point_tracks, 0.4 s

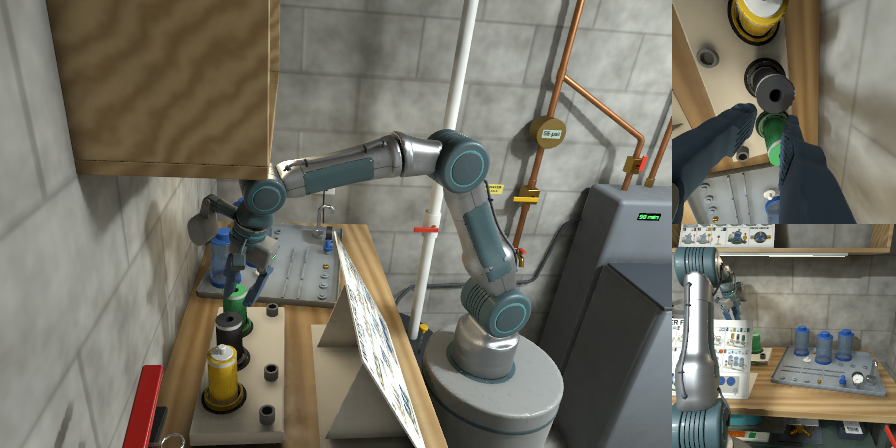R -210 136 925, -32 81 49, -89 -43 13, 31. Base. Camera 720, 7 -90 -42
0: (244.7, 243.5, 0.866)
1: (242.3, 295.7, 0.922)
2: (220.6, 284.4, 0.929)
base: (0.000, 0.000, 0.000)

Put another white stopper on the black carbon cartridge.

0: (249.3, 218.5, 0.973)
1: (251.7, 266.5, 1.033)
2: (225.9, 260.5, 1.024)
